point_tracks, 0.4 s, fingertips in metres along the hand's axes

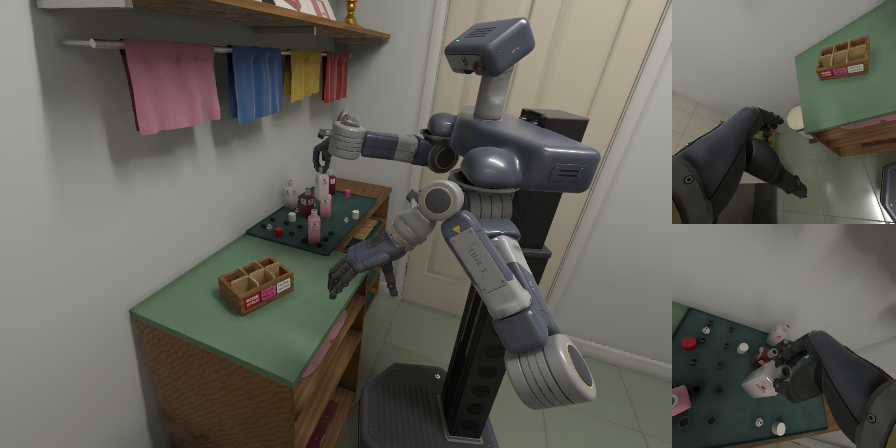R -58 -223 1362, -5 89 46, -71 -36 61, 14, tips 14 31 124, 24 60 126, 5 61 125, -10 42 56, -22 42 51. L 56 129 670, -3 89 45, 100 7 -6, 96, tips 15 12 123, 21 -106 124, 4 -106 125, -13 -107 122, -28 -104 102. Base. Camera 678, 4 -89 -45
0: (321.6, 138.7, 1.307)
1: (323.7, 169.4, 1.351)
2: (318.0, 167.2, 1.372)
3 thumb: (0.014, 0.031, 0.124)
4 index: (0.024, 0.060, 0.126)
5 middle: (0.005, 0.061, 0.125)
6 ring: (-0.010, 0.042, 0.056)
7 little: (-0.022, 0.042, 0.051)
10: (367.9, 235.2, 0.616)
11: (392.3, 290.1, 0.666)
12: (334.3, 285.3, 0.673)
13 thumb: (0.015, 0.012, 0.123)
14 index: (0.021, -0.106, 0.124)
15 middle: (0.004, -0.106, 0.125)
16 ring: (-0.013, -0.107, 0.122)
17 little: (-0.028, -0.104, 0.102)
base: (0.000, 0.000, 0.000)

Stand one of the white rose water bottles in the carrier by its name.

0: (322.1, 138.4, 1.308)
1: (322.9, 168.6, 1.357)
2: (319.6, 167.3, 1.369)
3 thumb: (0.017, 0.048, 0.118)
4 index: (0.022, 0.049, 0.122)
5 middle: (0.005, 0.052, 0.121)
6 ring: (-0.011, 0.042, 0.057)
7 little: (-0.021, 0.042, 0.051)
10: (369.2, 234.4, 0.617)
11: (393.2, 289.4, 0.667)
12: (335.3, 284.5, 0.674)
base: (-0.027, -0.066, 0.210)
